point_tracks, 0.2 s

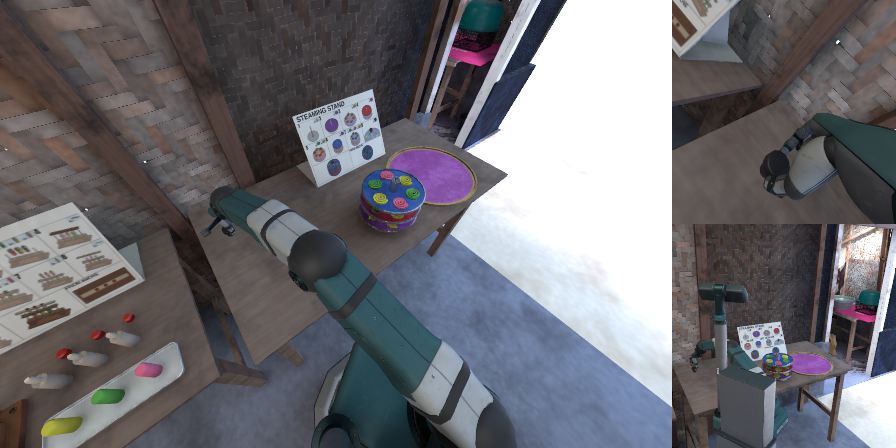R -379 13 784, 0 60 80, -75 -53 40, 21, tips 15 21 124, 16 69 125, 6 44 64. Base. Head 24 53. Camera 708, 0 -60 -80
0: (211.6, 203.7, 0.688)
1: (229.9, 229.9, 0.776)
2: (223.4, 223.7, 0.792)
3: (0.015, 0.021, 0.124)
4: (0.016, 0.069, 0.125)
5: (0.006, 0.044, 0.064)
base: (0.000, 0.000, 0.000)
head: (0.422, 0.921)

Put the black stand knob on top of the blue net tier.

0: (226.3, 192.7, 0.692)
1: (241.4, 219.0, 0.783)
2: (237.6, 214.9, 0.794)
3: (0.016, 0.034, 0.122)
4: (0.017, 0.057, 0.123)
5: (0.006, 0.045, 0.063)
